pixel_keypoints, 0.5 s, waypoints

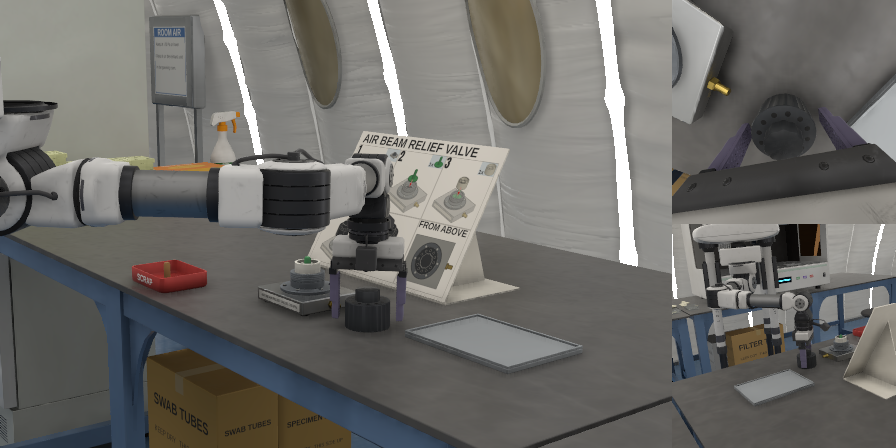R 51 141 1628, -1 98 18, 99 3 -13, 92. Base. Camera 464, 0 -98 -18

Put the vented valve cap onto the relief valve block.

R532515499506622498555625501 B500500500
